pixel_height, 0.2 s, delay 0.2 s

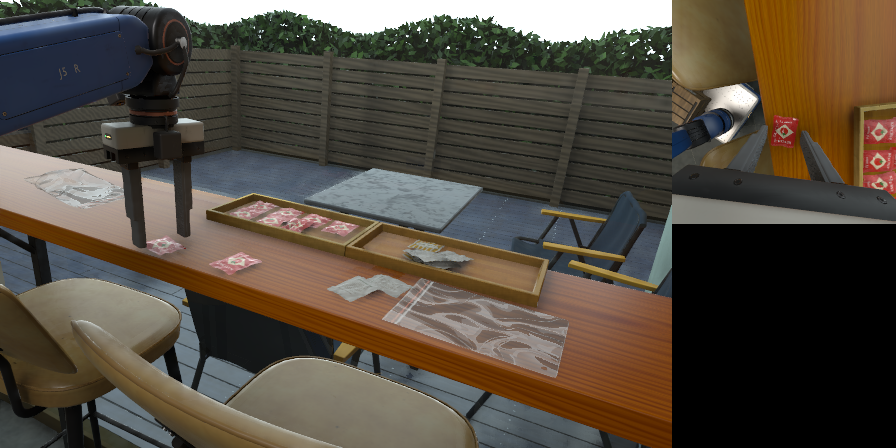R -249 280 683, 0 100 -1, 69 1 73, 60. Camera 304, 2 34 94, 100 -6 0

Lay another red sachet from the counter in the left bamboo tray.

R162238014500501500460
